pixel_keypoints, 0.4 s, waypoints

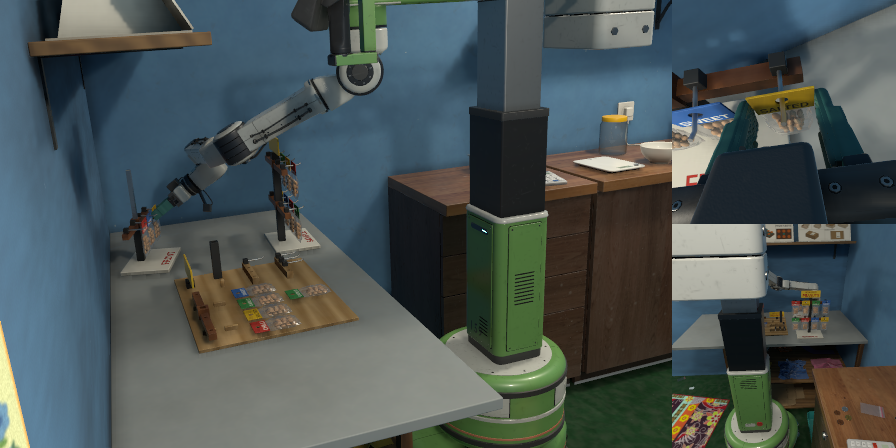R -556 -38 2050, -78 61 14, -5 -29 96, 52. Base. Camera 1459, -6 -96 -29

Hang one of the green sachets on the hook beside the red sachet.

R351446500320486497326475503 B500500500
